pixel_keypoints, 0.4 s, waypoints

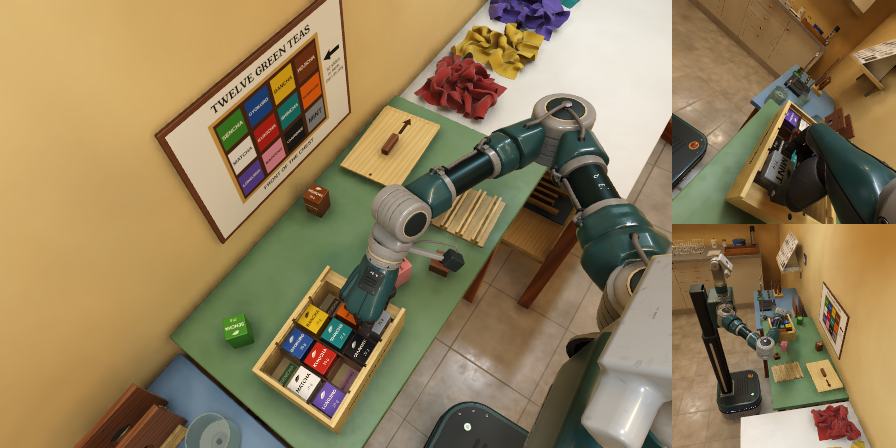R 68 170 813, 7 54 84, -55 72 -41, 25, tips 15 18 124, 15 72 126, 7 45 63, -10 43 56, -22 42 51. Base. Camera 887, -9 -52 -85

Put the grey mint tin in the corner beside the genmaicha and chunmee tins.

R538604517544627516530660513t500498500i500502500m500500500r500500500l500500500 B500500500
